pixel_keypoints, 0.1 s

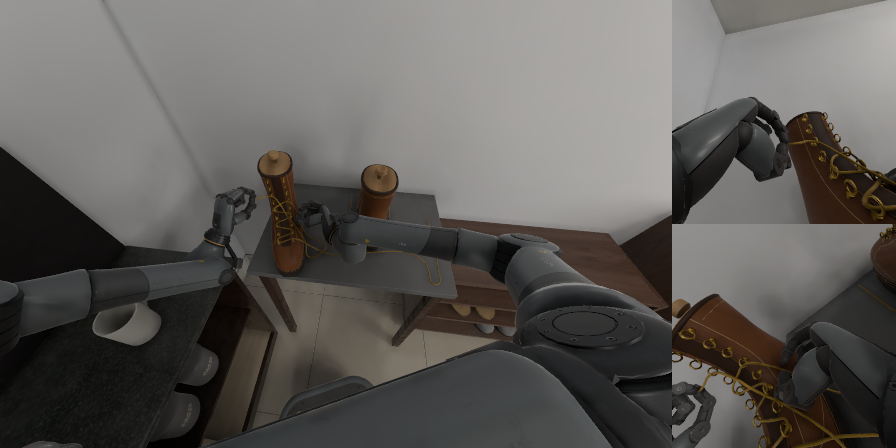R -121 -34 707, -97 -9 23, 24 -60 76, 2, tips 18 33 107, 25 59 108, 6 44 75, -13 41 66. L -234 -82 640, 56 -56 61, 8 77 64, 0, tips 17 -40 108, 24 -51 110, 6 -45 65, -13 -42 58. Base. Camera 629, 0 -65 -76

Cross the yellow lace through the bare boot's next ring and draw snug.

R497487501460485506461481496t500500500i500500500m500500499r500500500 L381490500t501496498i499504497m500500500r500501501 B500500500
